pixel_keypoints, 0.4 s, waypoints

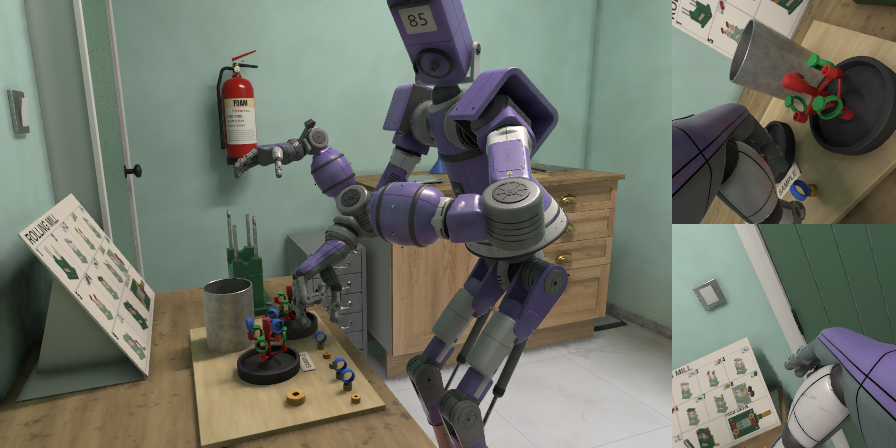R -209 -142 1326, -22 67 -71, -98 -17 14, 96, tips 15 -12 123, 21 106 124, 4 106 125, -13 107 122. L -30 169 898, 16 96 -25, 96 -9 27, 21, tips 15 -21 124, 15 -72 125, 6 -44 74, -10 -40 66. Base. Camera 1224, -3 -98 -22

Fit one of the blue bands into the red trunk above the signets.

R435382500t500500500i500500500r500500500 L472549497492643496473647497t500495500i500504500m500500500r500500500 B500500500
